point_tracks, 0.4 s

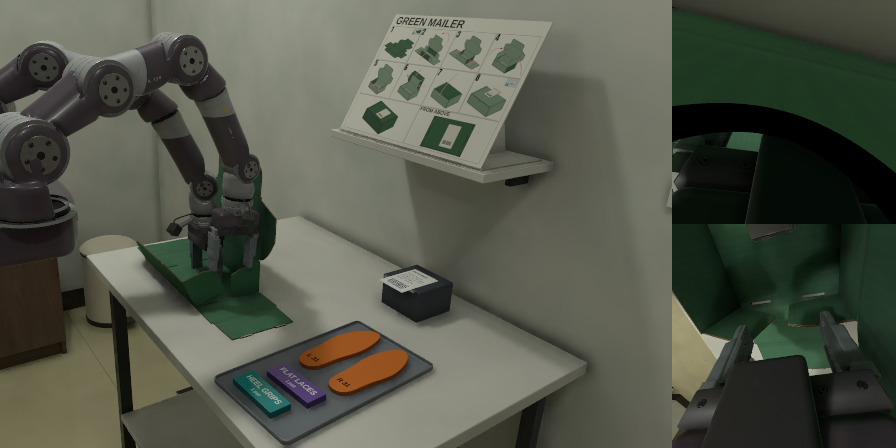R -239 88 1333, -15 95 26, 80 -4 60, 78. L -325 116 1473, -5 94 34, 62 29 -73, 93. Base. Camera 632, 5 -94 -33
0: (235.1, 210.8, 1.302)
1: (209.6, 263.5, 1.303)
2: (248.8, 260.0, 1.362)
10: (203.7, 224.4, 1.432)
11: (215.8, 277.6, 1.432)
12: (195.0, 261.6, 1.514)
base: (0.000, 0.000, 0.000)

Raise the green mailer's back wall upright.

0: (234.0, 217.0, 1.305)
1: (212.7, 270.0, 1.313)
2: (248.1, 264.9, 1.366)
10: (203.5, 228.4, 1.435)
11: (215.4, 281.6, 1.436)
12: (194.4, 264.9, 1.518)
